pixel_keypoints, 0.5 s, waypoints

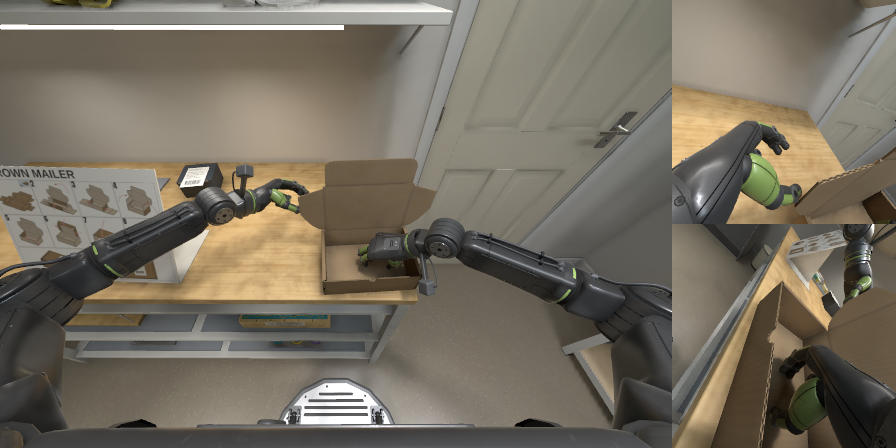R 119 114 632, 3 49 87, -97 -21 15, 50, tips 13 16 123, 23 81 125, 6 80 125, -10 40 65, -22 40 58. L -92 -63 625, 84 31 45, 9 74 -67, 52, tips 15 -13 124, 23 -80 125, 6 -80 125, -10 -40 67, -21 -39 59. Base. Head 0 48. Camera 1422, 0 -67 -74

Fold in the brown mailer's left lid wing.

R548541528556570519529560523t502499501i501500501m500500500r500500499l500500500 L429461436473498444473472440t500500500i500501500m500501500r501499500l500500500 B500500500
